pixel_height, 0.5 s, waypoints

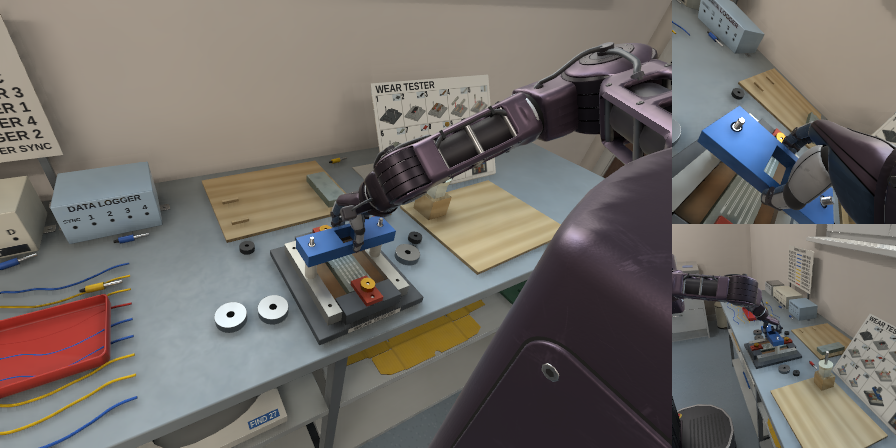R 51 403 487, 0 100 0, -47 0 88, 48, tips 12 9 105, 20 69 105, 5 70 105, -8 34 53, -17 33 48. Base. Camera 514, 4 61 79, 100 -7 0

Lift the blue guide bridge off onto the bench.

R347233116500500500485t503541486i498476495m500478494r500500496l500501496 B500500500
